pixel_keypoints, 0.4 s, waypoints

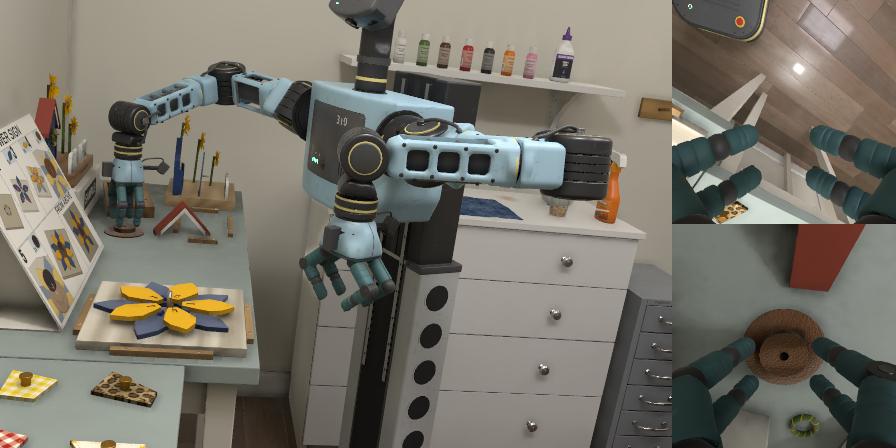R -469 -16 1656, -12 96 26, 46 28 -84, 46, tips 19 -31 131, 19 31 131, -19 31 131, -19 -31 131. L 9 118 1053, -12 96 26, 69 27 -67, 34, tips 18 25 109, 19 -25 110, -19 -25 110, -19 25 109. Base. Camera 1355, 12 -96 -26

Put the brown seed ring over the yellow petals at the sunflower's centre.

R292421503286495500292505506t500512500i500489501m500489501r500511501 L516501500518631502493613499t500500500i500500500m500500500r500500500 B500500500
